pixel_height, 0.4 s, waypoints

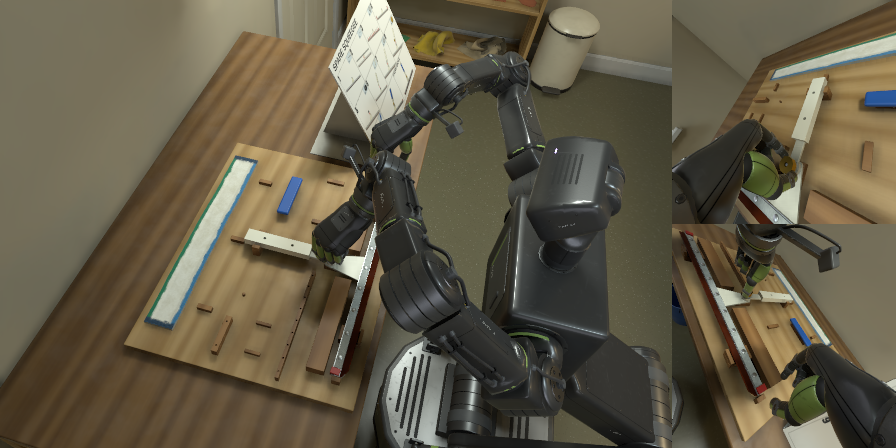R 147 860 818, 0 100 -1, -95 0 -31, 18, tips 15 24 124, 16 70 125, 6 43 74, -10 40 66, -21 39 60. L 24 883 602, 1 100 0, 85 -1 53, 10, tips 15 -28 124, 15 -63 125, 7 -44 67, -10 -40 60, -21 -40 54. Base. Camera 945, 3 79 61, 100 -4 0

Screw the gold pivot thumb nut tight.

R387168085500500500499t500500500i500500500m500499500r500500499l500500499 L330252061501607500490t500486496i502512497m500499495r500498496l500499497 B500500500
